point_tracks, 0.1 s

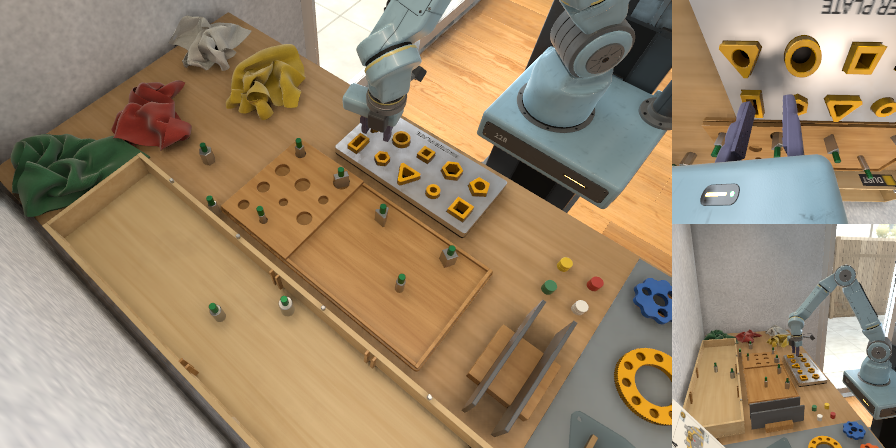R 93 -173 871, 6 44 89, 88 39 -26, 34. Base. Camera 737, -3 -50 -87
0: (385.9, 88.3, 0.764)
1: (370.7, 127.8, 0.878)
2: (396.5, 137.6, 0.864)
base: (0.000, 0.000, 0.000)

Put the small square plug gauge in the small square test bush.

0: (355.5, 86.0, 0.756)
1: (347.8, 128.4, 0.868)
2: (365.8, 135.9, 0.857)
